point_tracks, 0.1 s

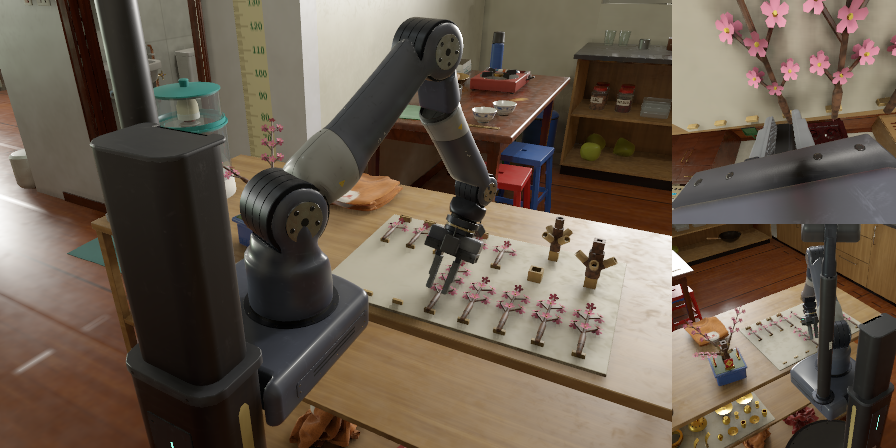R 219 132 1143, -33 93 13, 85 36 -38, 25. Base. Camera 1449, -3 -90 -44
0: (457.1, 232.3, 1.128)
1: (427.5, 280.2, 1.152)
2: (446.7, 288.5, 1.135)
base: (0.000, 0.000, 0.000)

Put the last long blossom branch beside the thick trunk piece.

0: (455.6, 239.0, 1.134)
1: (426.3, 286.6, 1.158)
2: (445.3, 294.9, 1.141)
